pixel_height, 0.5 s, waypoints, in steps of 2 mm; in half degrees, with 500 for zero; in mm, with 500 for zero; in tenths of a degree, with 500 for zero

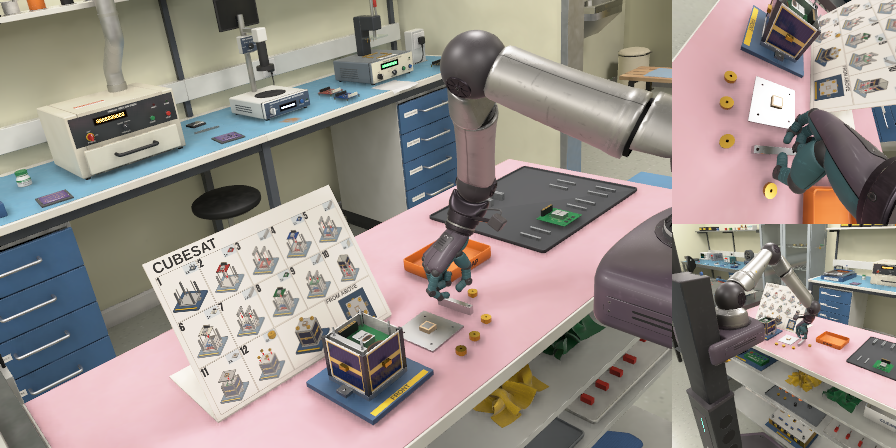R 146 693 1116, 16 99 6, -92 17 -36, 6, tips 17 32 106, 18 63 108, 6 43 73, -10 41 63, -22 40 57. Base. Camera 1585, -6 41 91, 99 14 0

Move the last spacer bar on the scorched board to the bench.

R453293448500622500501t500500501i500500500m500501502r500499503l500500502 B500500500
